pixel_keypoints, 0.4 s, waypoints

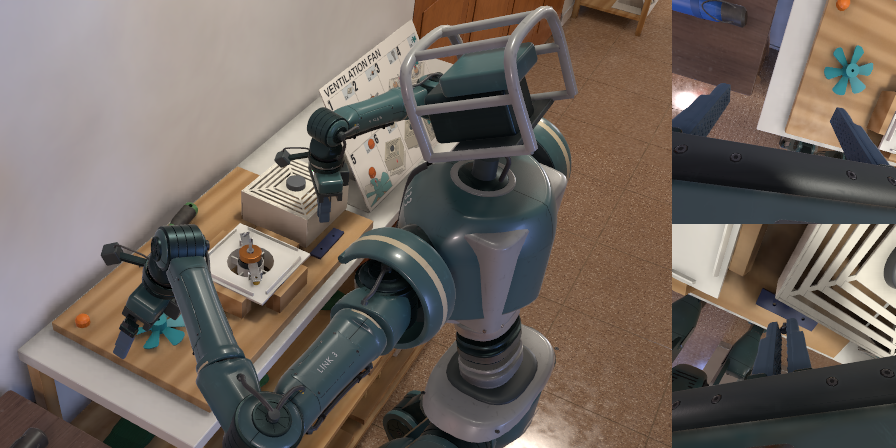R -25 -21 1771, -5 77 64, -21 -63 75, 8. L -299 156 1362, -39 60 70, 41 -57 71, 110. Base. Camera 1220, 6 -77 -63

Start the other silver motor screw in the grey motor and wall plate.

R476413476478490480469483473 L328585500 B500500500
